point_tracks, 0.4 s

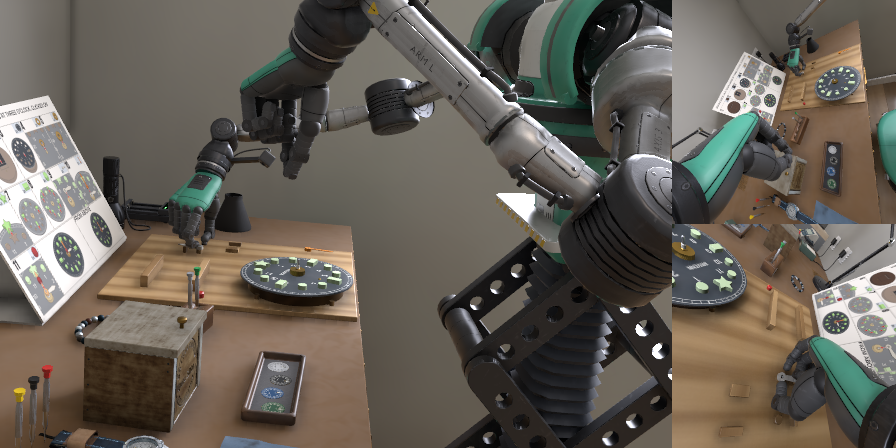R -255 43 1331, -10 96 25, -33 20 -92, 9, tips 18 30 107, 18 64 109, 6 43 74, -10 40 66, -21 39 60. L -51 -64 787, -9 96 26, 59 26 -77, 0, tips 14 -41 123, 18 -52 126, 6 -44 68, -10 -42 60, -21 -40 54. Base. Camera 1206, 10 -96 -26
0: (201.2, 183.0, 1.301)
1: (201.4, 244.4, 1.344)
2: (193.6, 248.0, 1.318)
3: (0.018, 0.030, 0.107)
4: (0.018, 0.064, 0.109)
5: (0.006, 0.043, 0.074)
6: (-0.010, 0.040, 0.066)
7: (-0.021, 0.039, 0.060)
10: (297.2, 53.0, 0.756)
11: (293.8, 166.7, 0.779)
12: (284.0, 163.1, 0.795)
13: (0.014, -0.041, 0.123)
14: (0.018, -0.052, 0.126)
15: (0.006, -0.044, 0.068)
16: (-0.010, -0.042, 0.060)
17: (-0.021, -0.040, 0.054)
base: (0.000, 0.000, 0.000)

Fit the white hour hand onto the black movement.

0: (201.7, 185.0, 1.302)
1: (201.0, 246.7, 1.342)
2: (195.1, 249.4, 1.322)
3: (0.018, 0.032, 0.107)
4: (0.018, 0.055, 0.109)
5: (0.006, 0.044, 0.073)
6: (-0.010, 0.040, 0.065)
7: (-0.021, 0.039, 0.059)
10: (297.4, 53.2, 0.756)
11: (293.9, 166.9, 0.779)
12: (284.1, 163.3, 0.795)
13: (0.015, -0.043, 0.122)
14: (0.019, -0.049, 0.125)
